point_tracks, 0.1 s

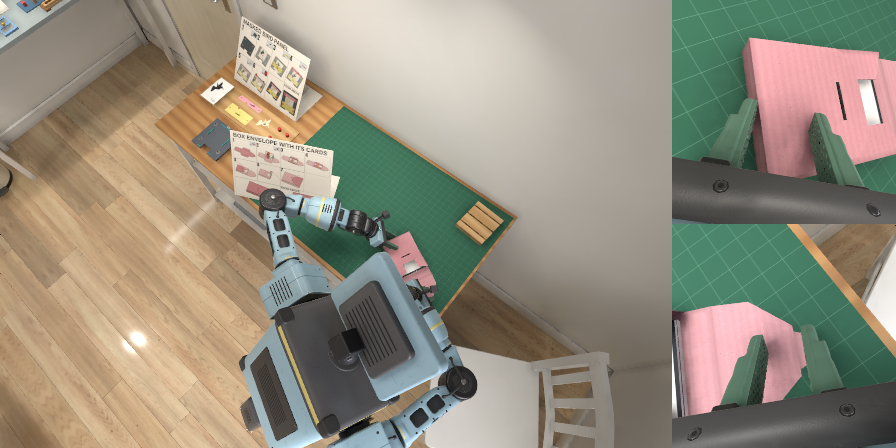R 345 262 1556, 59 9 80, 42 82 -40, 30. L 228 69 1644, 74 37 56, 6 79 -61, 46. Base. Camera 2399, -6 -40 -91
0: (413.4, 295.0, 1.460)
1: (424.2, 287.4, 1.566)
2: (431.0, 299.2, 1.546)
10: (371.8, 229.5, 1.577)
11: (394.1, 247.4, 1.624)
12: (391.7, 233.9, 1.664)
base: (0.000, 0.000, 0.000)

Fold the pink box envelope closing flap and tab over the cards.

0: (418.3, 303.6, 1.448)
1: (428.8, 295.1, 1.555)
2: (435.7, 307.2, 1.535)
10: (371.9, 230.2, 1.583)
11: (393.6, 248.0, 1.633)
12: (391.2, 234.8, 1.671)
